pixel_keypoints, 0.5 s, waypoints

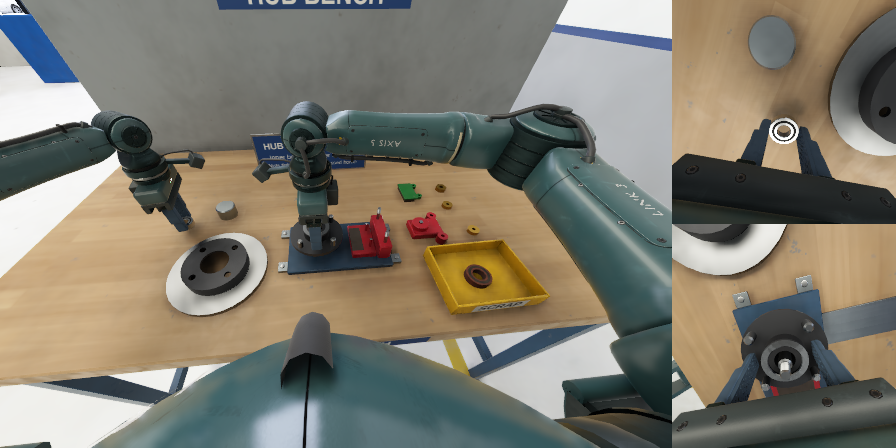R -42 11 468, 0 69 73, -9 -72 68, 70. L -362 -10 530, 0 70 72, 29 69 -67, 35. Base. Head -5 46. Camera 411, 0 -69 -72

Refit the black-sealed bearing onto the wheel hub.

R477397416482506427480458436 L353408403379490426378472414 B500500500
